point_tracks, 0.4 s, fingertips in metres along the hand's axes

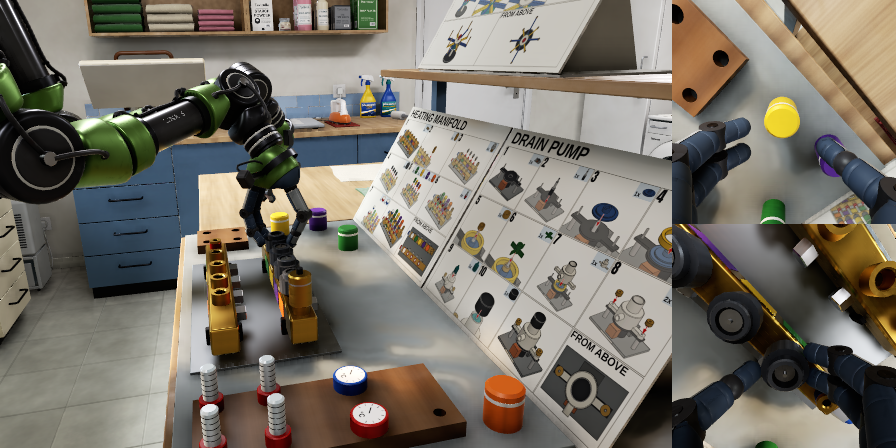R -99 21 897, 2 95 30, -92 -10 38, 34, tips 0 -27 145, 12 24 147, -12 24 147. L -123 -71 1147, 2 95 30, 58 -26 77, 54, tips 0 36 145, 12 -35 146, -12 -35 146. Base. Camera 377, -2 -95 -30
0: (271.9, 165.1, 0.861)
1: (290.2, 237.5, 0.886)
2: (261.8, 233.9, 0.907)
3 thumb: (0.000, -0.027, 0.145)
4 index: (0.012, 0.024, 0.147)
5 middle: (-0.012, 0.024, 0.147)
10: (274.5, 133.9, 1.112)
11: (288.7, 186.6, 1.176)
12: (266.1, 193.7, 1.119)
13 thumb: (0.000, 0.036, 0.145)
14 index: (0.012, -0.035, 0.146)
15 middle: (-0.012, -0.035, 0.146)
base: (0.000, 0.000, 0.000)

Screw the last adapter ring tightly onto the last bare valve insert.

0: (271.8, 165.2, 0.861)
1: (289.0, 232.9, 0.910)
2: (262.3, 238.6, 0.884)
3 thumb: (0.000, -0.026, 0.146)
4 index: (0.012, 0.020, 0.147)
5 middle: (-0.012, 0.020, 0.147)
10: (274.3, 133.8, 1.111)
11: (288.7, 186.4, 1.175)
12: (265.9, 193.6, 1.118)
13 thumb: (0.000, 0.035, 0.145)
